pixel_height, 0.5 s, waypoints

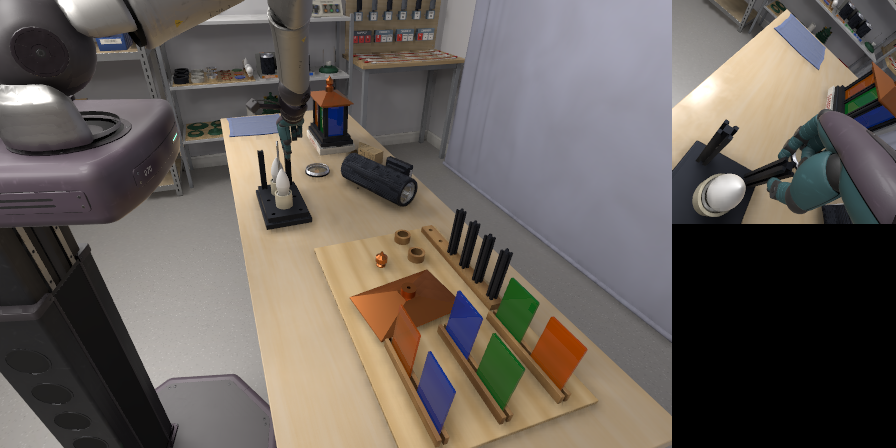R -142 439 1011, 1 100 0, -29 0 96, 12, tips 15 27 124, 15 65 125, 7 44 65, -10 42 58, -22 41 52. Base. Camera 578, 0 56 83, 100 -1 0

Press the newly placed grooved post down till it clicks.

R284140171500500501499t500499500i500501500m499499508r500499507l501498507 B500500500
